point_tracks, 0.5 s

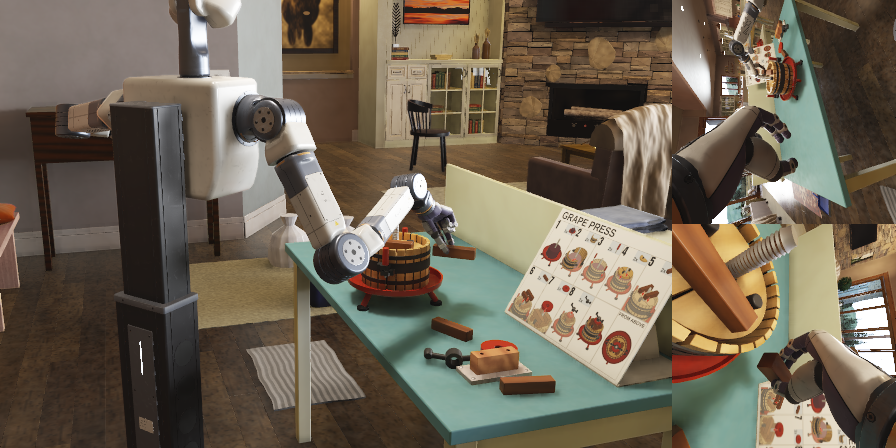R 295 61 1888, 48 88 7, 31 -24 92, 22, tips 15 28 124, 24 65 125, 7 65 125, -10 41 57, -22 41 51. L -317 -131 2226, 47 65 60, -68 -17 71, 32, tips 15 -23 125, 23 -70 125, 7 -71 126, -10 -40 66, -22 -39 60. Base. Camera 714, 0 -97 -25
0: (424.4, 206.5, 1.880)
1: (444.3, 248.1, 1.869)
2: (446.9, 243.9, 1.908)
3: (0.015, 0.028, 0.124)
4: (0.024, 0.065, 0.125)
5: (0.007, 0.065, 0.125)
6: (-0.010, 0.041, 0.057)
7: (-0.022, 0.041, 0.051)
10: (212.2, 154.2, 2.154)
11: (229.3, 180.1, 2.245)
12: (238.9, 182.2, 2.207)
13: (0.015, -0.023, 0.125)
14: (0.023, -0.070, 0.125)
15: (0.007, -0.071, 0.126)
16: (-0.010, -0.040, 0.066)
17: (-0.022, -0.039, 0.060)
base: (0.000, 0.000, 0.000)

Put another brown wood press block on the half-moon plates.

0: (409.9, 165.2, 1.925)
1: (429.3, 205.3, 1.920)
2: (431.2, 203.1, 1.946)
3: (0.017, 0.050, 0.117)
4: (0.023, 0.055, 0.122)
5: (0.006, 0.054, 0.121)
6: (-0.010, 0.043, 0.056)
7: (-0.021, 0.041, 0.052)
10: (212.1, 154.2, 2.154)
11: (229.3, 180.1, 2.245)
12: (238.9, 182.2, 2.208)
13: (0.014, -0.023, 0.125)
14: (0.024, -0.070, 0.125)
15: (0.007, -0.070, 0.126)
17: (-0.021, -0.039, 0.060)
